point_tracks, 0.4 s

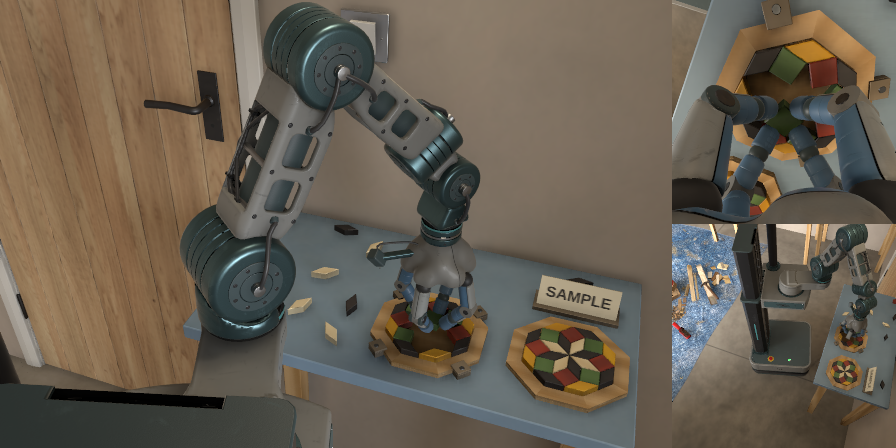R 155 145 1119, 1 81 59, 55 -50 67, 23, tips 0 -21 156, 21 0 157, 0 21 156, -20 0 157. Base. Camera 1626, -1 -81 -58
0: (437.8, 255.0, 1.049)
1: (426.2, 322.1, 1.105)
2: (438.4, 306.4, 1.134)
3: (0.000, -0.021, 0.156)
4: (0.021, 0.000, 0.157)
5: (0.000, 0.021, 0.156)
6: (-0.020, 0.000, 0.157)
base: (0.000, 0.000, 0.000)

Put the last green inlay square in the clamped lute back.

0: (437.5, 256.2, 1.050)
1: (428.3, 320.8, 1.110)
2: (436.1, 310.3, 1.129)
3: (0.000, -0.015, 0.153)
4: (0.010, 0.000, 0.151)
5: (0.000, 0.010, 0.151)
6: (-0.010, 0.000, 0.151)
